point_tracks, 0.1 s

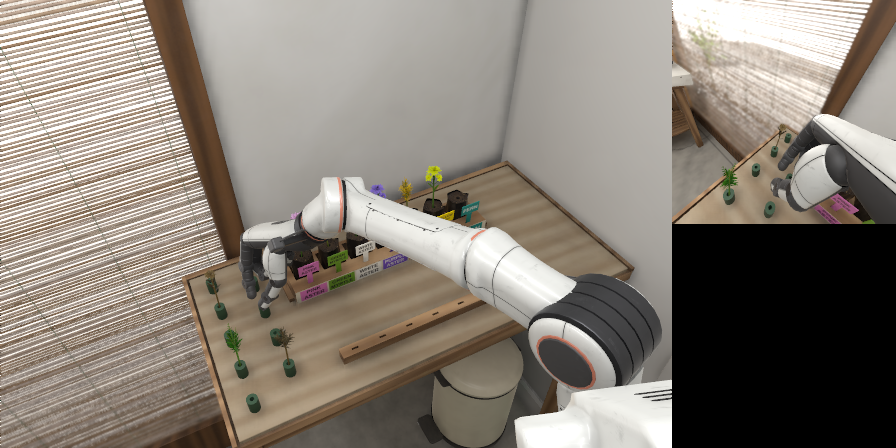R -149 136 1016, -21 87 45, -68 -46 57, 4, tips 21 48 176, 22 85 178, 9 62 106, -14 57 94, -30 56 84. Base. Camera 918, -8 -72 -68
0: (266.5, 240.5, 0.962)
1: (261.1, 297.6, 1.009)
2: (253.5, 290.9, 1.023)
3: (0.021, 0.048, 0.176)
4: (0.022, 0.085, 0.178)
5: (0.009, 0.062, 0.106)
6: (-0.014, 0.057, 0.094)
7: (-0.030, 0.056, 0.084)
base: (0.000, 0.000, 0.000)

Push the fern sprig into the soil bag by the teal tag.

0: (259.9, 243.9, 0.964)
1: (257.8, 302.4, 1.007)
2: (248.7, 296.8, 1.018)
4: (0.022, 0.086, 0.178)
5: (0.008, 0.062, 0.106)
